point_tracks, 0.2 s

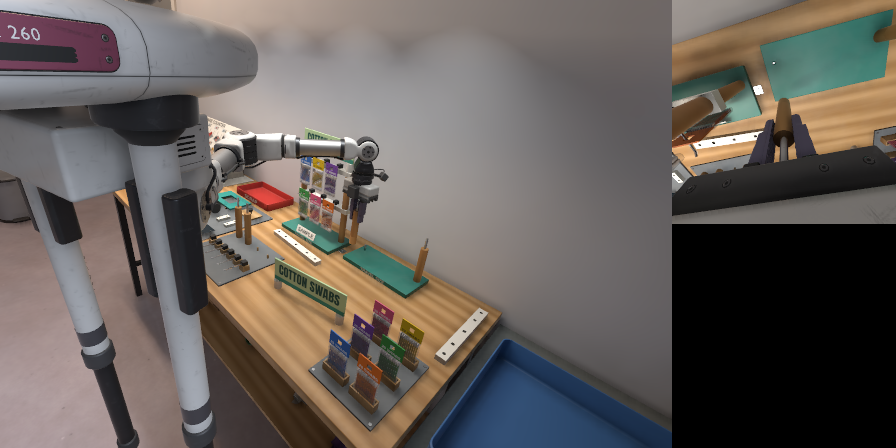R 67 -22 1066, -11 89 43, 69 38 -61, 23. Base. Camera 1404, 10 -89 -45
0: (360.7, 181.3, 1.013)
1: (350.8, 213.8, 1.079)
2: (360.3, 218.7, 1.052)
base: (0.000, 0.000, 0.000)

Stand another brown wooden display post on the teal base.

0: (371.3, 183.4, 1.046)
1: (363.7, 216.0, 1.105)
2: (368.1, 218.3, 1.093)
